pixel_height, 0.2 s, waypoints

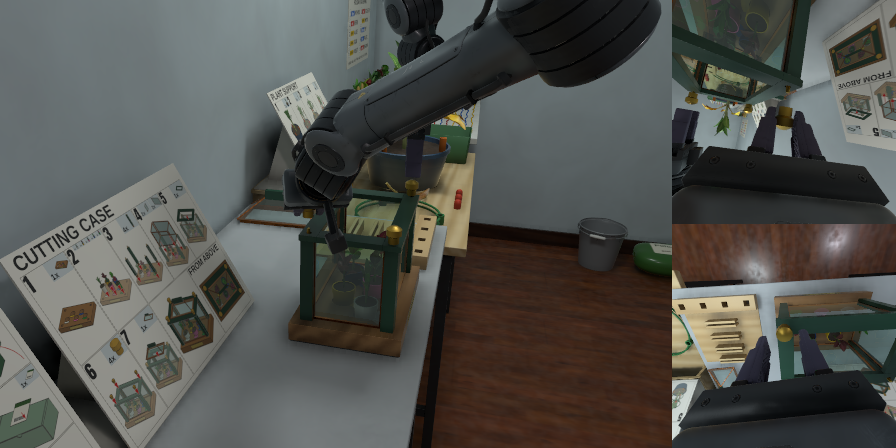R 155 322 1081, 0 100 -1, -11 -1 -99, 42. L -35 333 886, -15 57 81, -98 0 -18, 25. Base. Camera 571, 1 38 93, 100 -3 0

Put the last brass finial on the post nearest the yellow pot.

R412166249 L309211226502500500475 B500500500
